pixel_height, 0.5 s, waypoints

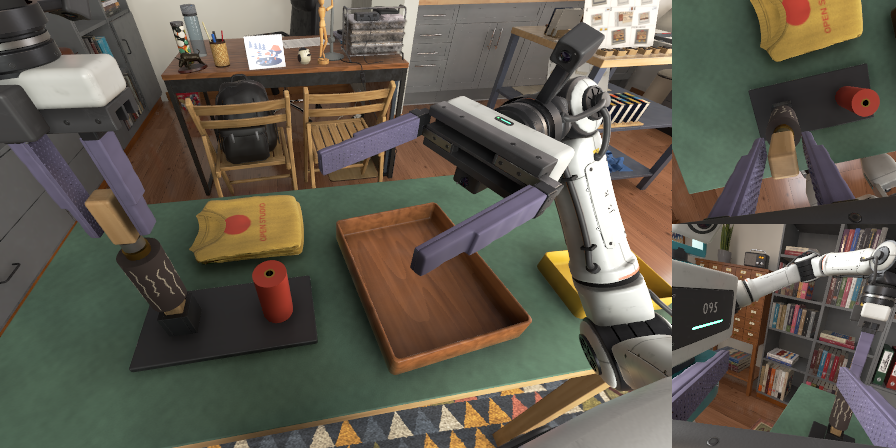R 31 161 201, -86 7 -51, -51 -4 86, 128. L -245 235 252, 0 100 0, 100 0 9, 42. Base. Head -22 43. Camera 472, 0 69 73, 100 0 0

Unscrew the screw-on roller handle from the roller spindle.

R371199311 L119222236500619500500 B500500500
